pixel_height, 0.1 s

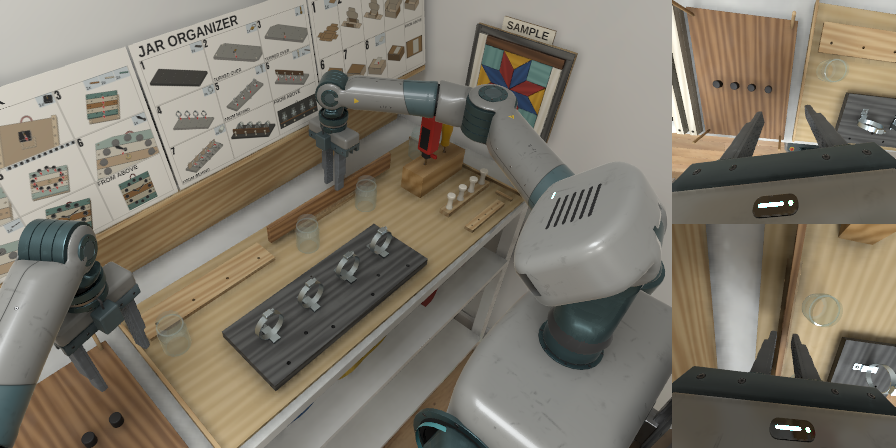R -6 796 1016, 0 100 0, 70 0 -71, 28. L -346 702 433, 0 100 0, 51 0 86, 77. Base. Camera 887, 0 68 73, 100 0 0

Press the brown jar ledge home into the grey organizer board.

R333188067500500500501 L119360185 B500500500
